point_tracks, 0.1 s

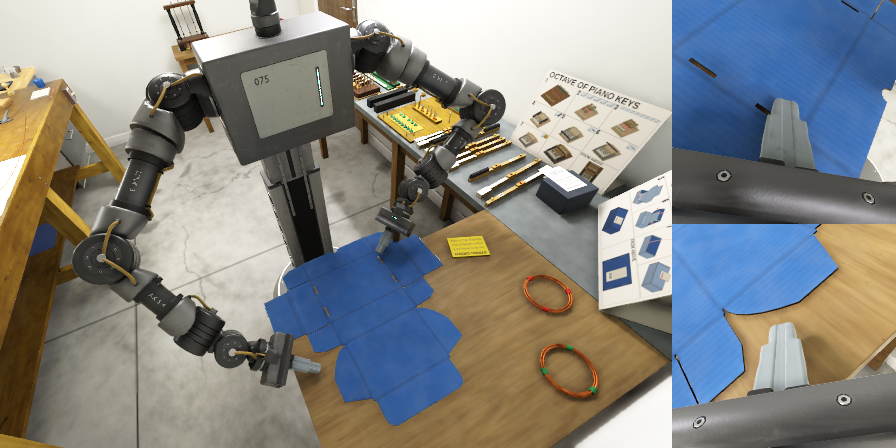R -52 351 765, 88 36 31, -10 78 -62, 0. L 138 78 977, -48 88 6, -76 -45 46, 0. Base. Camera 1632, -10 -68 -73
0: (267.2, 355.9, 0.728)
1: (314.4, 362.7, 0.771)
2: (313.3, 371.4, 0.759)
10: (398.1, 214.3, 0.970)
11: (376.6, 246.5, 0.982)
12: (381.9, 249.6, 0.973)
base: (0.000, 0.000, 0.000)

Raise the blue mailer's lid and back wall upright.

0: (267.1, 371.3, 0.717)
1: (316.4, 368.7, 0.764)
2: (316.8, 377.5, 0.750)
10: (396.0, 215.3, 0.983)
11: (371.0, 244.2, 0.997)
12: (375.6, 247.8, 0.986)
